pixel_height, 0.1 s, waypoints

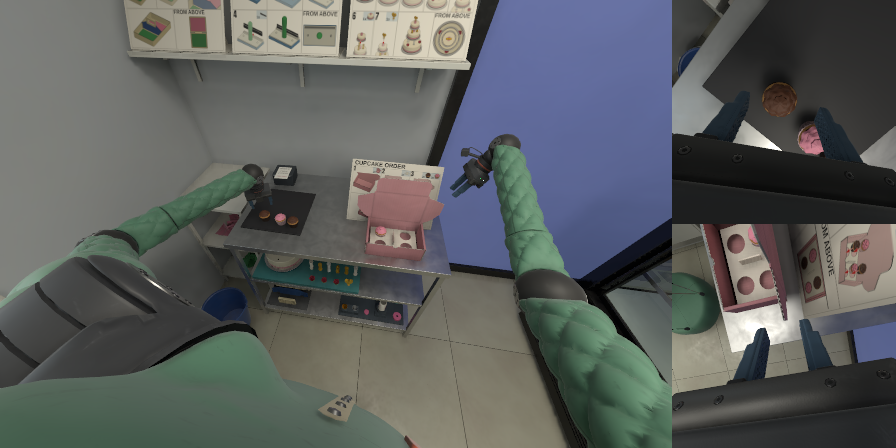R 472 565 723, -42 91 6, 16 1 99, 35. L -358 732 833, -9 97 24, 94 1 35, 75. Base. Head 30 46. Camera 840, 0 72 69, 100 0 0

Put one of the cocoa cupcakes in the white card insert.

R454190275500501500500 L261205093500500500500 B500500500 E500500
